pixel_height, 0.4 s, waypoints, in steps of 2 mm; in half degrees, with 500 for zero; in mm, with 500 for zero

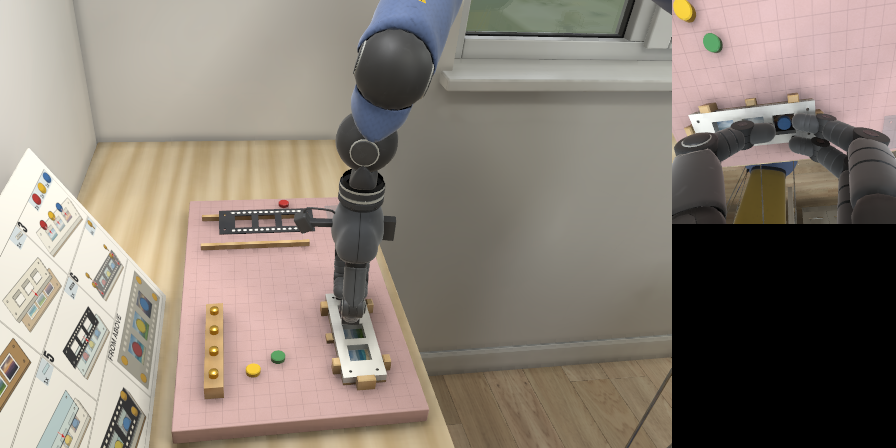R 56 587 686, -1 100 0, 3 0 100, 17, tips 0 -22 159, 15 18 161, -15 17 160. Camera 1502, 3 55 84, 100 -6 0

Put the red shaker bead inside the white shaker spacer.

R332265466500524500504t500499500i500503499m500504500
